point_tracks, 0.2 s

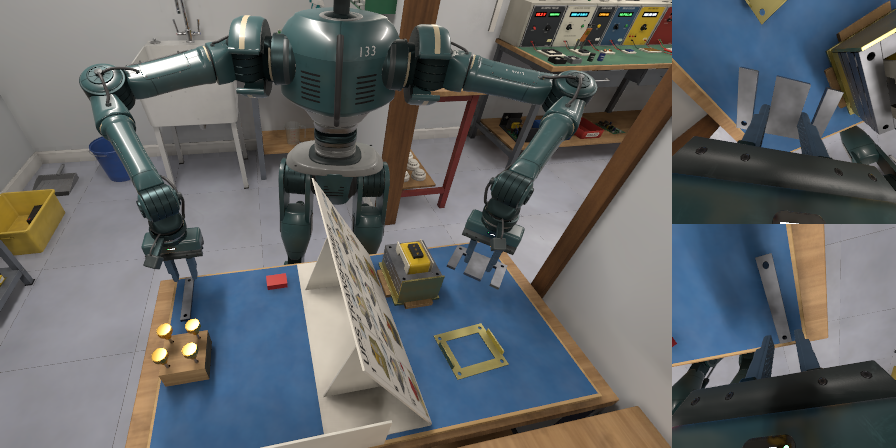R -350 116 812, -5 75 66, -98 11 -19, 30. L 336 88 824, -4 75 66, -84 -38 38, 40. Base. Camera 693, 4 -75 -66
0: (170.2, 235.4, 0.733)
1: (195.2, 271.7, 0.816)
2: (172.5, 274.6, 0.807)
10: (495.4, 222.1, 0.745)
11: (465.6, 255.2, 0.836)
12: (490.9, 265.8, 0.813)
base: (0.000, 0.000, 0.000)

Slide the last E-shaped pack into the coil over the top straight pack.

0: (170.1, 235.4, 0.733)
1: (195.1, 271.7, 0.817)
2: (172.4, 274.6, 0.807)
10: (484.5, 211.2, 0.743)
11: (460.1, 244.4, 0.837)
12: (476.1, 256.9, 0.808)
